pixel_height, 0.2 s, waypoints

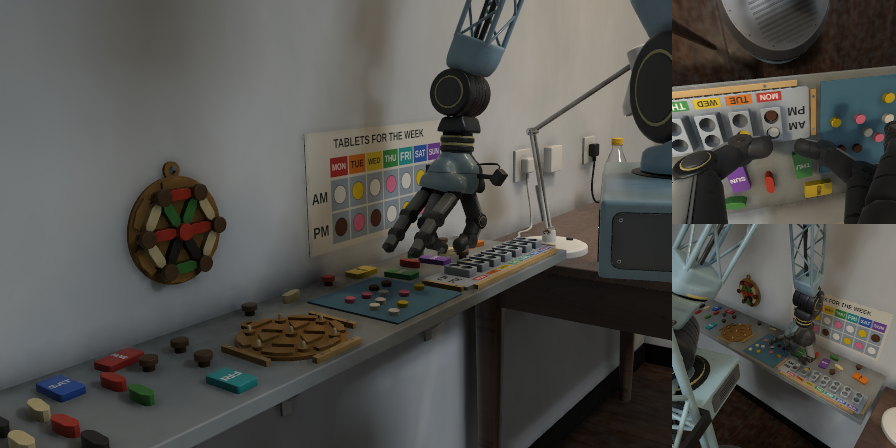R 194 287 1191, -8 99 -8, -75 -12 -65, 24, tips 0 -25 157, 30 125 157, 0 22 160, -30 125 157. Camera 340, -1 19 98, 100 4 0

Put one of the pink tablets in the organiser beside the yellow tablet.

R437254053499476501499t500500500i500500500m500500500r500499501
